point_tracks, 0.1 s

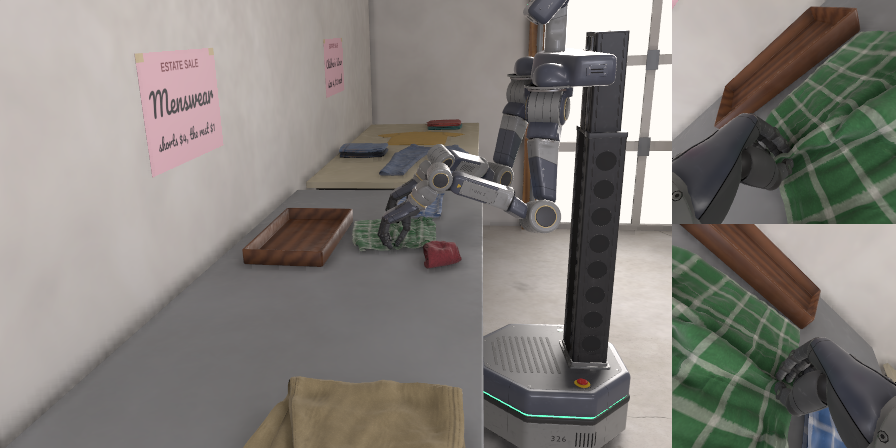R 213 -15 1974, -1 95 31, -99 -6 16, 4, tips 16 42 121, 21 58 123, 4 65 124, -13 61 122, -27 63 109. L 172 55 1755, -2 95 31, 98 7 -16, 1, tips 16 -43 121, 21 -56 124, 4 -61 124, -13 -58 122, -28 -60 109. Base. Camera 1357, -5 -95 -30
0: (402.1, 182.8, 1.936)
1: (404.2, 218.7, 1.972)
2: (396.7, 218.3, 1.976)
3: (0.016, 0.042, 0.121)
4: (0.021, 0.058, 0.123)
5: (0.004, 0.065, 0.124)
6: (-0.013, 0.061, 0.122)
7: (-0.027, 0.063, 0.109)
10: (396.1, 202.2, 1.718)
11: (397.8, 242.3, 1.753)
12: (390.5, 241.8, 1.756)
13: (0.016, -0.043, 0.121)
14: (0.021, -0.056, 0.124)
15: (0.004, -0.061, 0.124)
16: (-0.013, -0.058, 0.122)
17: (-0.028, -0.060, 0.109)
base: (0.000, 0.000, 0.000)

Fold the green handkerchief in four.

0: (402.0, 183.3, 1.937)
1: (403.5, 219.3, 1.973)
2: (396.3, 218.7, 1.976)
4: (0.021, 0.059, 0.123)
5: (0.004, 0.064, 0.124)
6: (-0.013, 0.060, 0.122)
7: (-0.027, 0.062, 0.109)
10: (395.8, 203.0, 1.718)
11: (397.2, 242.9, 1.754)
12: (390.3, 242.4, 1.757)
13: (0.016, -0.047, 0.120)
14: (0.021, -0.055, 0.124)
15: (0.004, -0.060, 0.124)
